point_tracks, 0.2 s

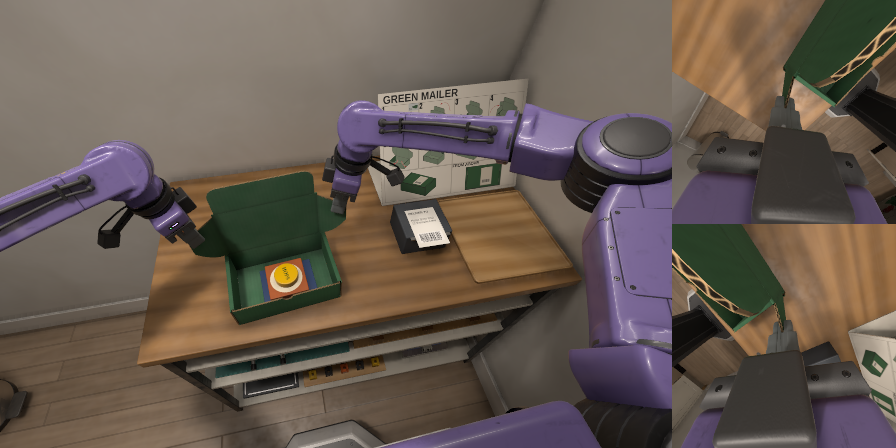R 5 -39 689, -18 59 79, 13 -78 61, 2. L -283 29 635, 13 51 85, 65 60 -47, 2. Base. Head -12 52. Camera 1478, 0 -62 -79
0: (349.1, 164.3, 0.594)
1: (336.8, 208.7, 0.682)
2: (338.2, 201.1, 0.695)
10: (156.9, 203.6, 0.533)
11: (195.8, 241.0, 0.630)
12: (191.0, 234.2, 0.640)
base: (0.000, 0.000, 0.000)
head: (-0.211, 0.908)

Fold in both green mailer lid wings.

0: (346.4, 170.5, 0.584)
1: (333.7, 212.5, 0.675)
2: (337.4, 206.0, 0.687)
10: (163.6, 208.1, 0.527)
11: (201.1, 242.9, 0.627)
12: (194.2, 238.3, 0.634)
